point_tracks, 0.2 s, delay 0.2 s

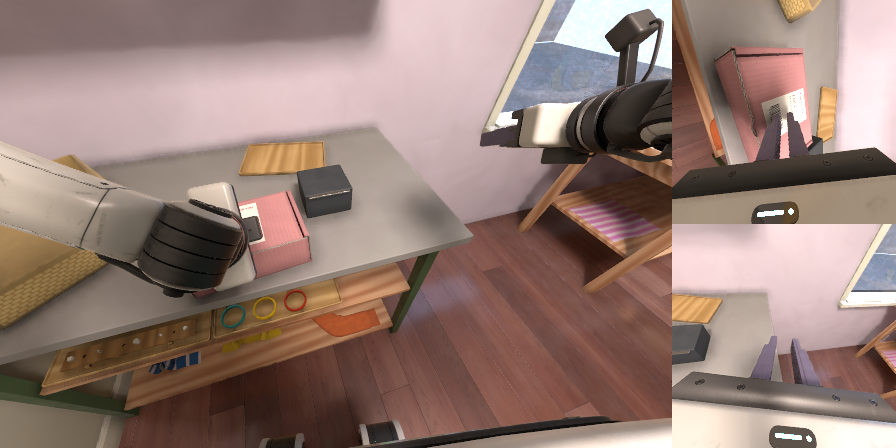R 299 -157 444, -2 -24 97, 100 0 2, 27. L -178 12 450, -24 -2 97, -24 -97 -8, 12. Base. Camera 438, 0 -68 -73
0: (555.2, 129.3, 0.327)
1: (483.8, 138.2, 0.443)
2: (508.5, 138.5, 0.444)
10: (227.4, 233.6, 0.334)
11: (238.0, 221.3, 0.449)
12: (242.6, 237.7, 0.451)
base: (0.000, 0.000, 0.000)

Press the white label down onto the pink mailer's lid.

0: (554.2, 129.6, 0.328)
1: (483.2, 138.5, 0.444)
2: (507.8, 138.7, 0.445)
10: (224.4, 226.8, 0.326)
11: (236.0, 216.7, 0.441)
12: (240.8, 234.0, 0.443)
